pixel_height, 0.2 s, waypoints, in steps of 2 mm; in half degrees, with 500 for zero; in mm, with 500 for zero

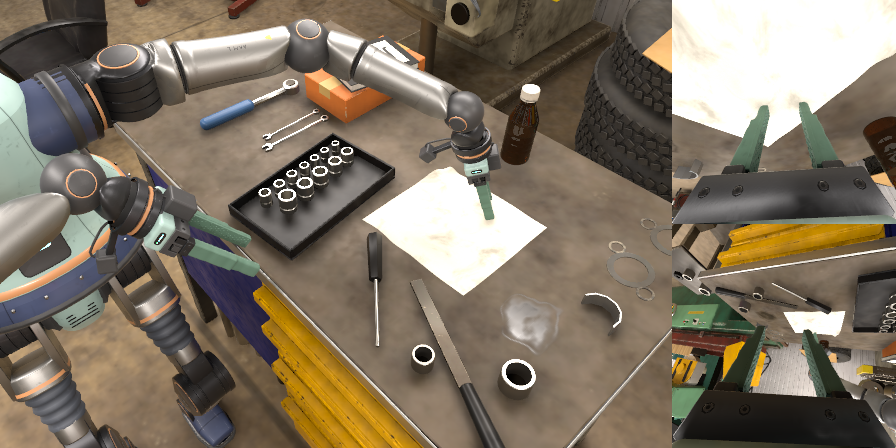R -146 572 481, 70 70 13, -31 13 94, 50. L 262 784 766, 32 95 -2, 9 -1 100, 40. Camera 1651, -3 73 68, 100 4 0

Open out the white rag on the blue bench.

R244252540 L488196441498514497516
